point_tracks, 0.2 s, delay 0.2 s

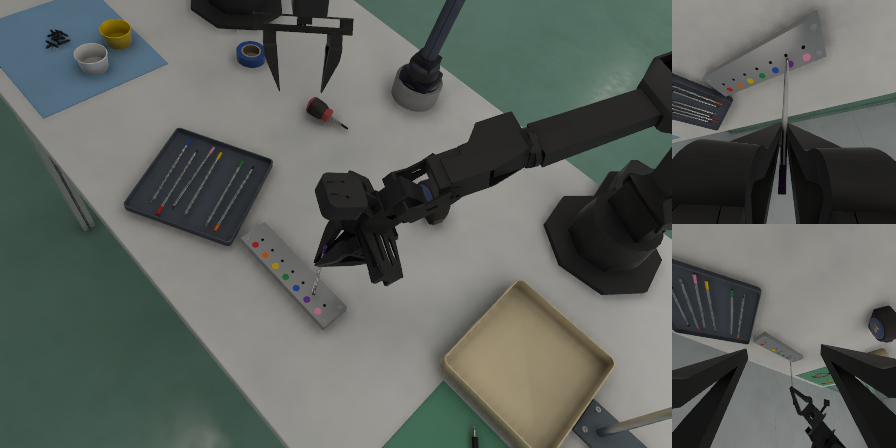R -56 -223 779, -6 92 38, 99 -1 17, 66. L -21 49 658, -70 50 50, 25 84 -49, 3. Camera 713, 14 -53 -84
0: (302.5, 1.0, 0.733)
1: (272.7, 82.2, 0.771)
2: (326.4, 84.5, 0.786)
10: (387.1, 213.7, 0.598)
11: (321.7, 266.8, 0.652)
12: (317.7, 251.6, 0.664)

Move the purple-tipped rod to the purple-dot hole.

0: (302.5, 1.0, 0.732)
1: (272.7, 82.3, 0.771)
2: (326.4, 84.5, 0.786)
10: (386.4, 214.2, 0.598)
11: (321.2, 265.8, 0.655)
12: (317.8, 252.8, 0.665)
